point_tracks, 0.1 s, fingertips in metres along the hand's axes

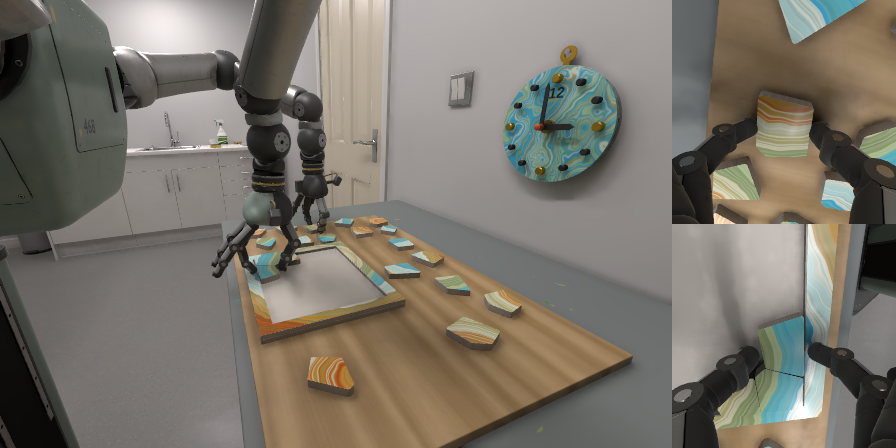R -134 79 593, -7 96 26, -91 4 -40, 40, tips 0 -30 145, 23 92 137, 0 27 147, -23 92 137. L -60 1 868, 2 95 31, 56 25 -79, 41, tips 0 30 146, 23 -103 129, 0 -29 147, -23 -103 129. Base. Camera 305, -2 -95 -31
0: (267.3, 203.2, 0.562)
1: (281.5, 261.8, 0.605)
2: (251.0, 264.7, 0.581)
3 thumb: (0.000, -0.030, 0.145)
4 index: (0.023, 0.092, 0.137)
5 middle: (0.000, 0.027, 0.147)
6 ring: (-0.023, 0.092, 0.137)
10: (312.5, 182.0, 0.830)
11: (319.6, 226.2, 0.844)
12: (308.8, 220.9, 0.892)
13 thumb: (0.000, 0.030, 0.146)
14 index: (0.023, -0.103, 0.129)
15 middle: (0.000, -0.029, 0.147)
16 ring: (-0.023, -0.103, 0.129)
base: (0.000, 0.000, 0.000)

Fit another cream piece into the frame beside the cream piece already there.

0: (267.5, 197.6, 0.558)
1: (285.4, 256.7, 0.604)
2: (247.0, 259.9, 0.575)
3 thumb: (0.000, -0.037, 0.145)
4 index: (0.023, 0.101, 0.131)
5 middle: (0.000, 0.035, 0.147)
6 ring: (-0.023, 0.101, 0.131)
10: (312.5, 181.1, 0.830)
11: (318.2, 224.7, 0.849)
12: (310.2, 220.7, 0.885)
13 thumb: (0.000, 0.027, 0.144)
14 index: (0.023, -0.099, 0.133)
15 middle: (0.000, -0.023, 0.145)
16 ring: (-0.023, -0.099, 0.132)
